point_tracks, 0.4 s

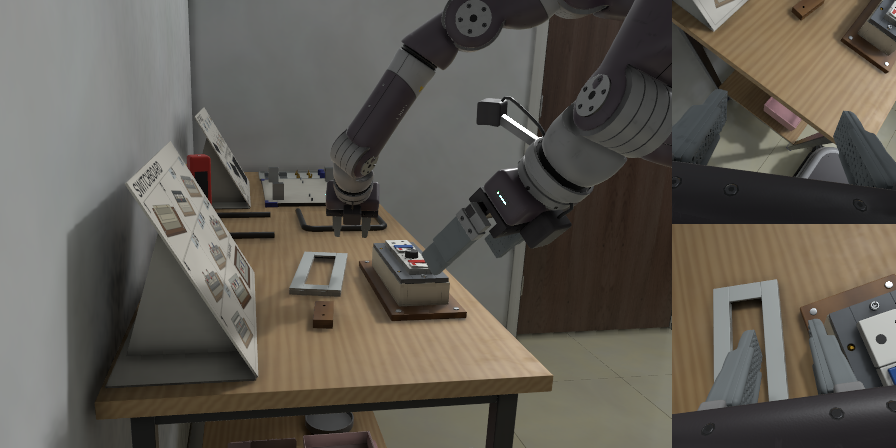R 30 8 1175, 0 56 83, 100 4 -2, 43. L 147 29 663, -43 56 71, 80 -14 59, 94. Base. Camera 398, 2 -97 -25
0: (352.0, 190.5, 1.075)
1: (334.3, 226.7, 1.175)
2: (366.2, 227.9, 1.174)
10: (540.9, 183.9, 0.577)
11: (500.6, 241.0, 0.696)
12: (431.9, 258.2, 0.629)
base: (0.000, 0.000, 0.000)

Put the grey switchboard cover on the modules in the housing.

0: (336.2, 206.9, 1.085)
1: (321.1, 242.6, 1.184)
2: (352.6, 244.4, 1.181)
10: (541.6, 183.7, 0.577)
11: (501.3, 240.7, 0.697)
12: (432.6, 257.9, 0.630)
